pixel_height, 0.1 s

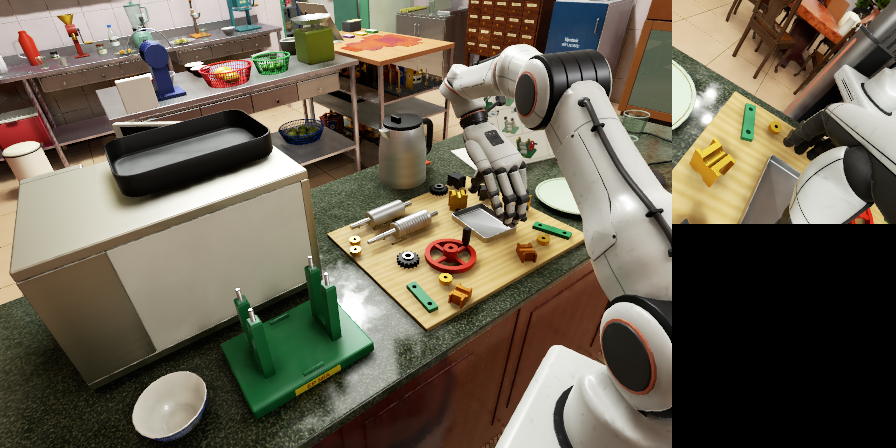R 349 552 866, 0 100 0, 42 0 -91, 136, tips 21 -13 176, 30 146 178, 6 147 178, -18 147 173, -39 143 148. Base. Camera 626, -5 56 83, 100 9 0

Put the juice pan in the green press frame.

R494202068500500500500t500499500i500500500m500501500r500500500l500502499 B500500500
